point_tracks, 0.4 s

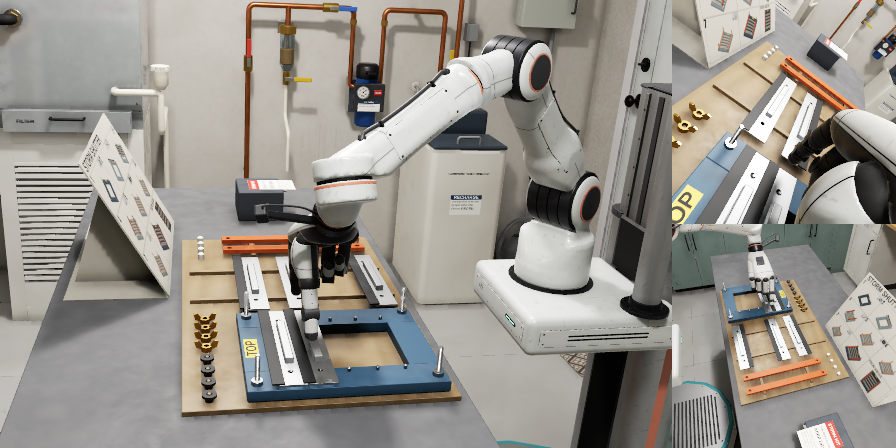R -54 136 1281, -8 94 34, -19 -34 92, 98, tips 21 -15 175, 22 146 177, 9 62 104, -14 58 91, -31 57 81. Base. Camera 645, 5 -94 -34
0: (307.3, 237.5, 1.241)
1: (308.1, 321.5, 1.227)
2: (297.5, 290.0, 1.336)
3: (0.021, -0.015, 0.175)
4: (0.022, 0.146, 0.177)
5: (0.009, 0.062, 0.104)
6: (-0.014, 0.058, 0.091)
7: (-0.031, 0.057, 0.081)
base: (0.000, 0.000, 0.000)

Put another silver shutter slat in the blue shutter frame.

0: (284.8, 209.3, 1.317)
1: (285.9, 288.0, 1.304)
2: (278.0, 260.8, 1.411)
3: (0.021, -0.015, 0.176)
5: (0.009, 0.062, 0.105)
6: (-0.014, 0.058, 0.094)
7: (-0.031, 0.056, 0.084)
